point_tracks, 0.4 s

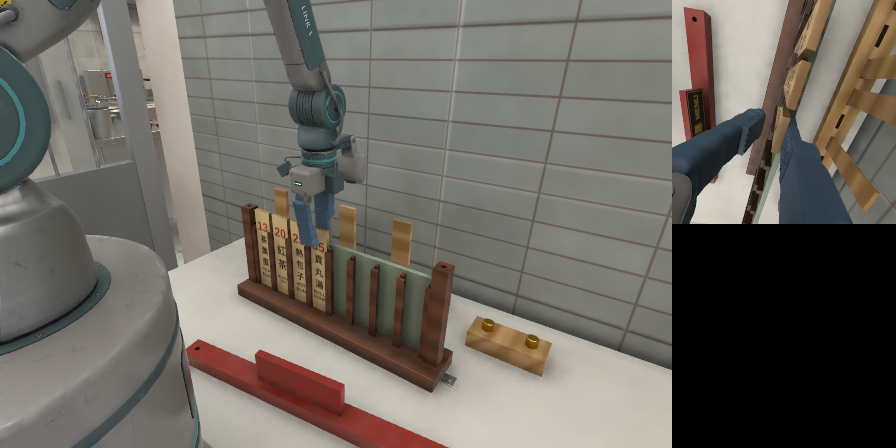R -29 23 768, 1 91 42, 60 -34 73, 25. Base. Camera 534, 0 -92 -40
0: (318.7, 176.5, 0.718)
1: (313.3, 238.9, 0.751)
2: (327.5, 230.7, 0.784)
base: (0.000, 0.000, 0.000)

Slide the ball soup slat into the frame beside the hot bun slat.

0: (319.6, 167.0, 0.713)
1: (314.2, 230.3, 0.747)
2: (328.2, 222.4, 0.779)
